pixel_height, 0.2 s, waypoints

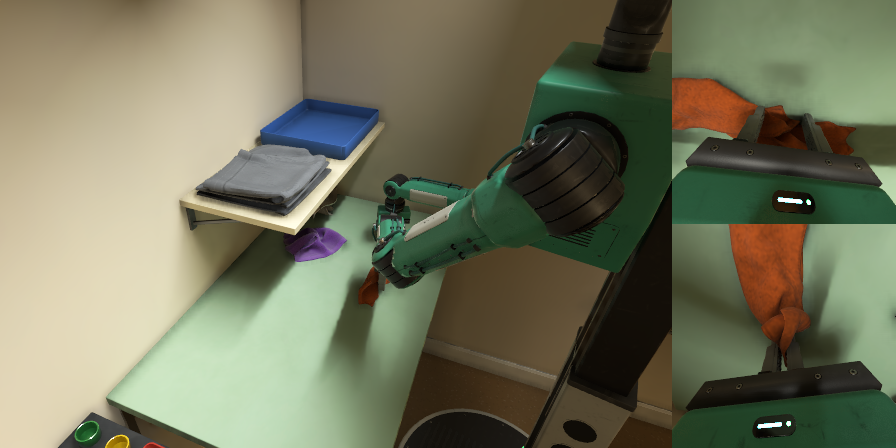R 216 928 1283, 0 100 0, -100 0 0, 8. L 173 936 1057, 1 100 1, -38 1 -93, 56. Base. Camera 953, 1 56 83, 100 -2 0

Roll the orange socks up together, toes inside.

R390236025500500500498 L384281011498499500497 B500500500
